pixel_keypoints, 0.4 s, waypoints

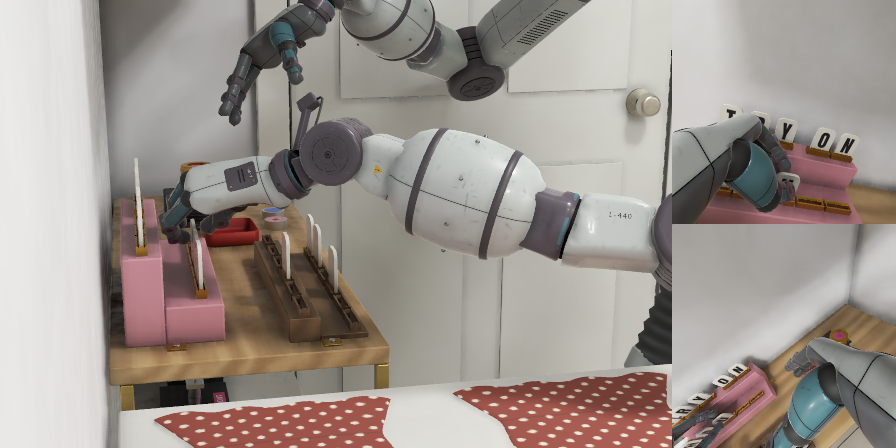R -117 -206 1693, -9 82 -57, -77 31 56, 119, tips 21 -14 152, 30 130 154, 6 130 155. L -192 0 1475, -40 48 78, 89 -2 46, 17, tips 21 -39 153, 30 -77 155, 5 -76 154. Base. Camera 482, -1 -97 -25

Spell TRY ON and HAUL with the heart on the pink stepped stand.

R435221500t500500500i500500500 L409380501395451501366451500t500502500i500498500m500498500 B500500500
